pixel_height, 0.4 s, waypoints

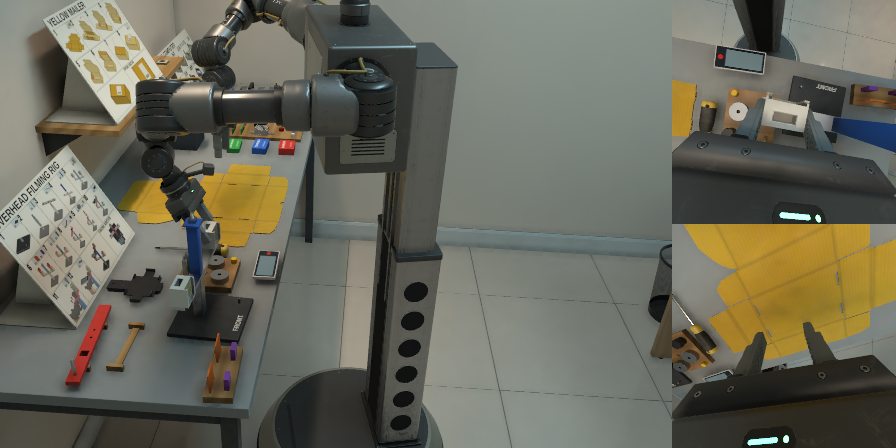R -303 815 1813, 0 100 0, 20 0 98, 53. L -270 827 1366, 50 86 -5, -12 1 -99, 50. Base. Camera 1002, 2 50 86, 100 -4 0

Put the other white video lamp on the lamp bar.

R221149188 L208233171500500500490 B500500500
